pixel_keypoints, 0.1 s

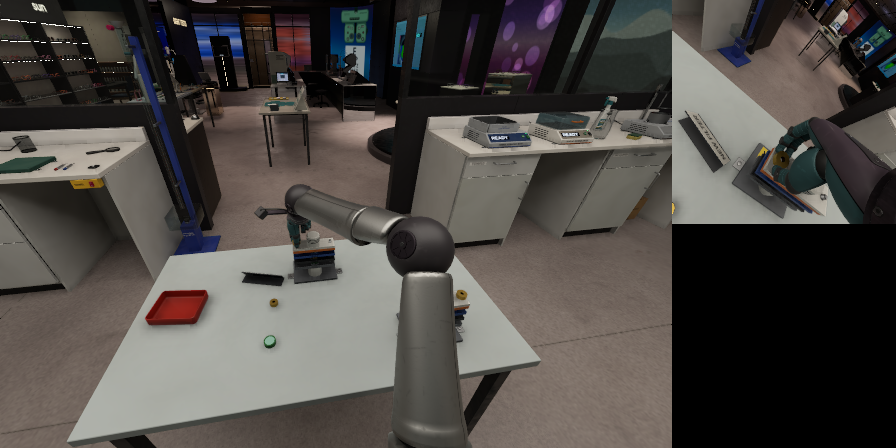R -128 57 869, 1 84 54, -25 -52 82, 17, tips 16 32 124, 24 64 125, 6 64 125, -9 40 62, -21 39 56. Base. Camera 673, 0 -84 -54

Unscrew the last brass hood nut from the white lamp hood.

R457477501462527511458522492t501522492i498489497m500489495r500500497l501500499
